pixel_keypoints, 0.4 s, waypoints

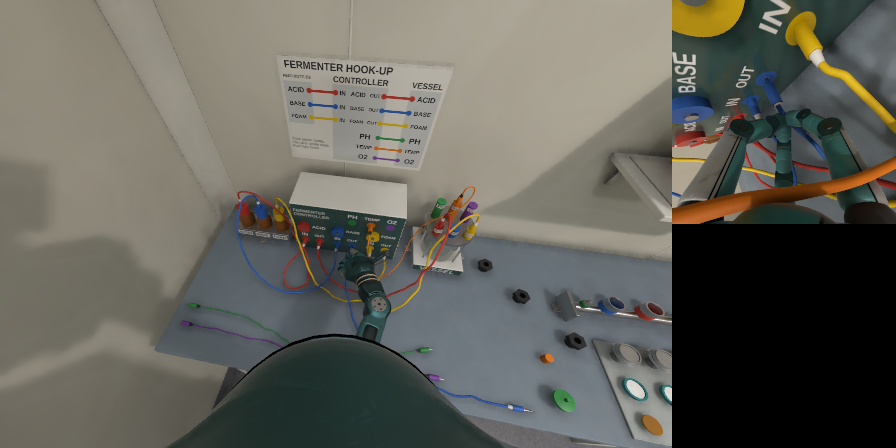R 39 123 868, -28 -13 95, 1 99 13, 0, tips 0 -4 151, 9 5 152, -7 4 152. Base. Camera 815, 0 -62 -79

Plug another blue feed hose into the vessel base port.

R524563507511536504511558509t500523483i469482473m530483473 B500500500
